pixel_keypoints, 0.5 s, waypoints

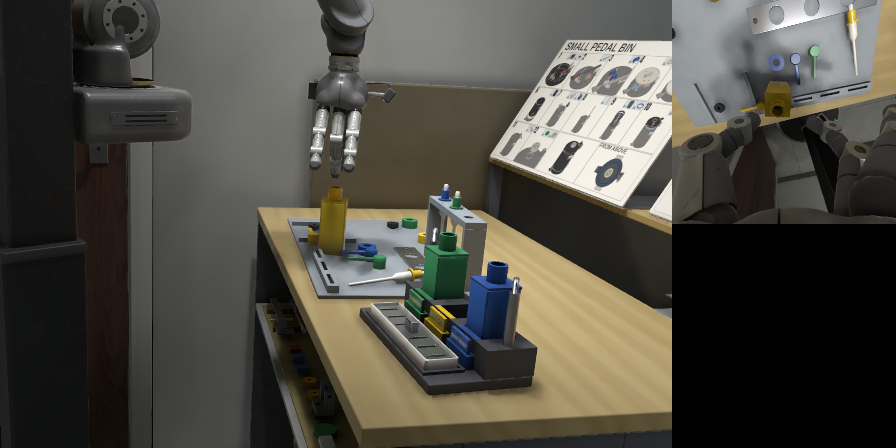R 3 -119 1405, -6 98 21, -9 20 -98, 63, tips 0 -45 176, 30 124 157, 0 42 178, -30 124 157. Base. Camera 1234, 6 -97 -24

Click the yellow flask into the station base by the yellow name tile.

R504327508502413510498422506t500500500i500499501m500500500r500500500 B500500500
